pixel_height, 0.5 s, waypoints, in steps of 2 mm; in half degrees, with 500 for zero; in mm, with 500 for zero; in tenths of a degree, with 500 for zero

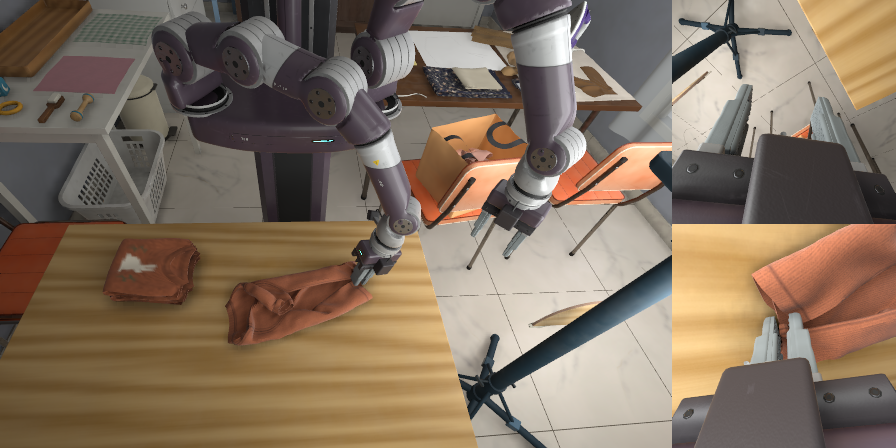R 113 732 425, -29 95 -10, -89 -30 -34, 12. L 359 539 415, 1 100 -1, -76 1 66, 60. Base. Camera 1528, 6 78 63, 100 -8 0

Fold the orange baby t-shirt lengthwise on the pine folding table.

R356278396497500507496 L492238494500500500499 B500500500
